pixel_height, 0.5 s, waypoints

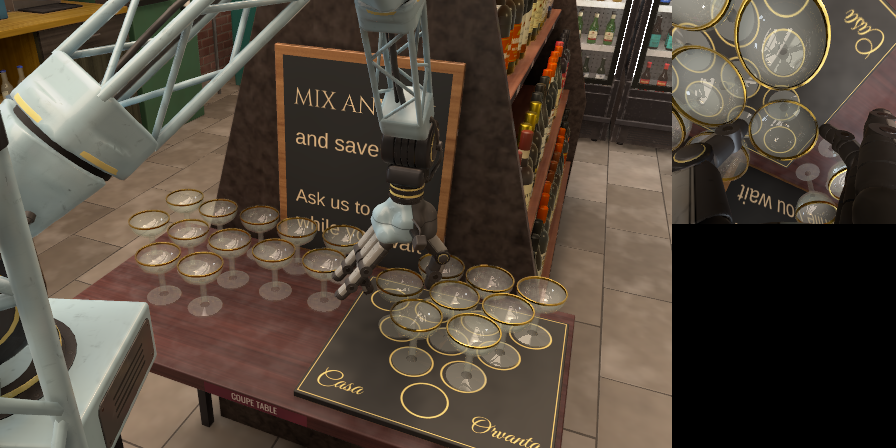R 129 615 906, 1 100 0, -99 1 -12, 97, tips 0 -61 176, 30 114 166, 0 59 178, -30 112 167. Base. Camera 721, 1 48 88, 100 -2 0

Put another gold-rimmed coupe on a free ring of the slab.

R383255149501500500506t500496500i500507494m500502500r500513489 B501500499
